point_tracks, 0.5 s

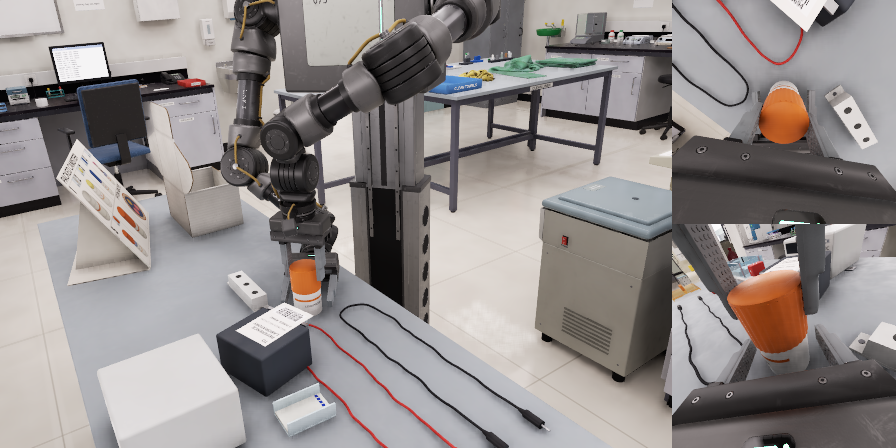R -59 155 1073, -9 63 -77, -99 2 12, 83. L -63 96 1054, 6 92 38, -93 -8 35, 58. Base. Camera 580, -6 -92 -38
0: (313.1, 258.7, 1.166)
1: (331.3, 298.8, 1.066)
2: (281.5, 298.8, 1.079)
10: (298.2, 215.4, 1.008)
11: (286.2, 268.7, 1.067)
12: (321.6, 273.1, 1.040)
base: (0.000, 0.000, 0.000)

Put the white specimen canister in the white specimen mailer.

0: (316.0, 237.8, 1.209)
1: (333.6, 274.4, 1.110)
2: (285.8, 274.7, 1.123)
10: (313.7, 184.6, 0.981)
11: (303.4, 240.6, 1.041)
12: (334.3, 245.0, 1.013)
